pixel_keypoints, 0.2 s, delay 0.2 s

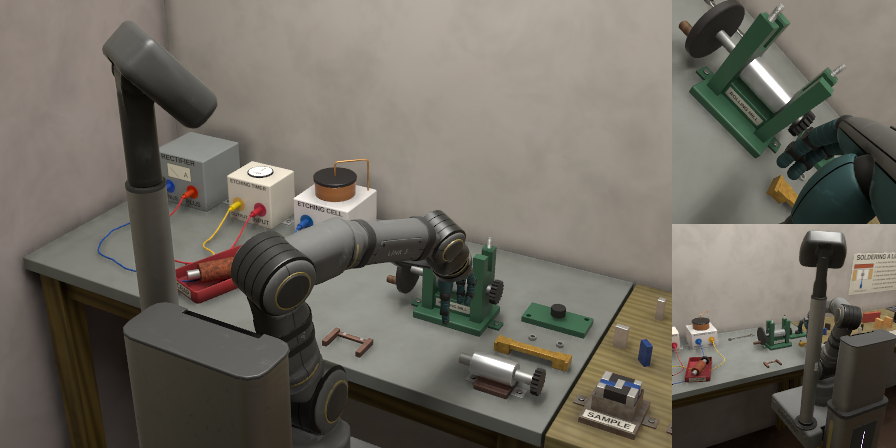R 200 141 1570, 1 89 46, 51 -40 76, 54, tips 13 6 104, 17 73 105, 3 73 105. Base. Camera 961, -1 -89 -45

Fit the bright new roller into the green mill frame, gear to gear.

R666584481652696480669660483t500500500i500500500m500500500 B500500500
